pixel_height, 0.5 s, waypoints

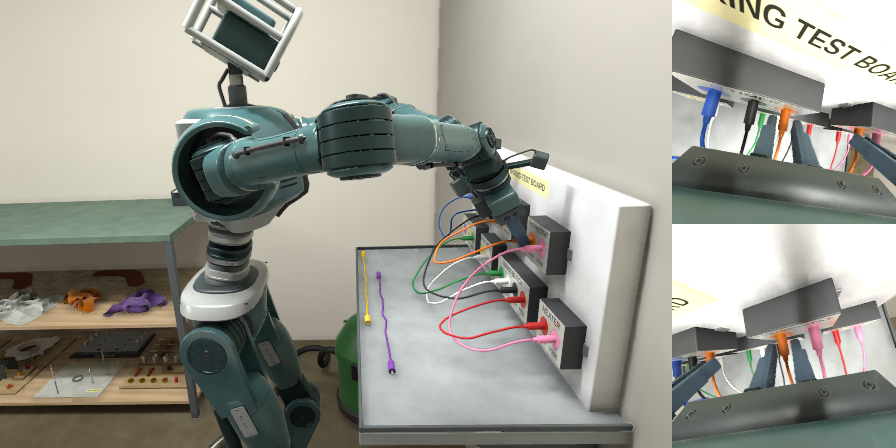R 329 271 780, 51 84 16, -3 21 -98, 21. L 333 273 918, 51 84 -19, -3 -20 -98, 21. Base. Camera 507, -1 29 96, 100 4 0

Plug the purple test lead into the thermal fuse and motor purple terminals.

R506229248500500500500 L483209246500500500500 B500500500
